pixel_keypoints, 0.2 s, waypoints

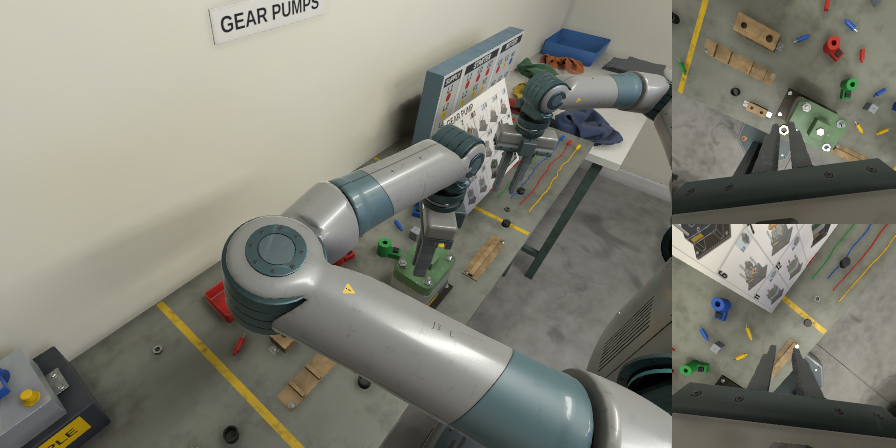R 444 -98 1007, -4 72 69, 98 16 -11, 30. L 165 82 750, -5 73 69, 11 -68 73, 16. Base. Camera 777, 4 -72 -69

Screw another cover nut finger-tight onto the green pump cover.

R683385500 L607508549593564536595576552 B500499500
